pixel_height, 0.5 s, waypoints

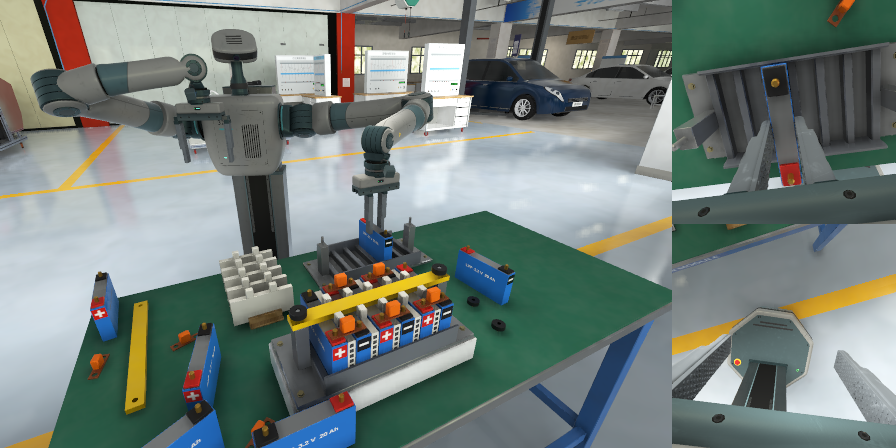R -405 241 1027, 0 100 0, -100 0 -1, 128. L 109 422 876, 1 100 -1, -91 0 -42, 27. Base. Camera 538, -1 42 91, 100 2 0

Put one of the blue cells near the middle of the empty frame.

R208157298500500500500 L374232099500500500490
